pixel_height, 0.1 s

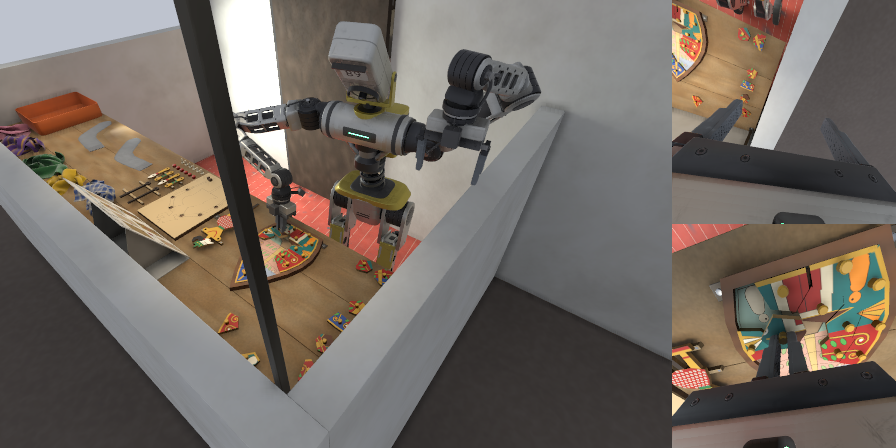R -216 896 1006, -10 99 -12, 76 0 -65, 11. L 235 421 654, 0 100 0, 87 0 -49, 110. Base. Camera 960, -1 66 75, 100 1 0

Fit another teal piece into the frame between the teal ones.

R280228058501500500489 B500500500
